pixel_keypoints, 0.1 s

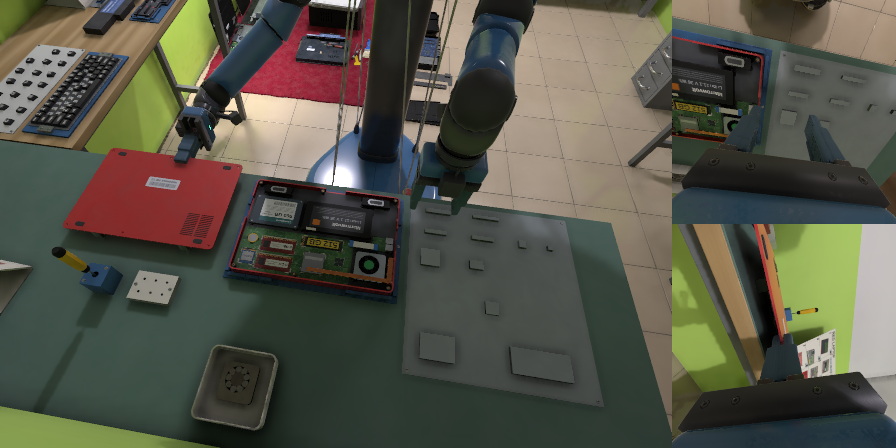R -344 -144 794, -15 85 -51, 2 -51 -86, 2. L 176 -39 630, -2 51 86, 99 14 -6, 63. Base. Camera 633, 2 -52 -86

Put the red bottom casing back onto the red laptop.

R365341487347400482344393489 L618398500 B500500500
